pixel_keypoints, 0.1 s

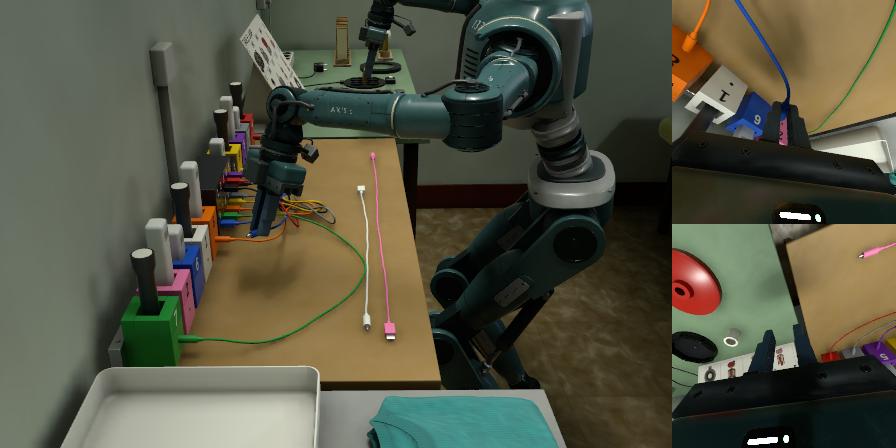R 88 -415 1916, -20 87 45, -11 43 -89, 26. L -127 5 1192, -26 94 22, 63 34 -70, 11. Base. Camera 638, -2 -90 -43

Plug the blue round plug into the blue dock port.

R541204500 L434415488417520495412512490 B500500500
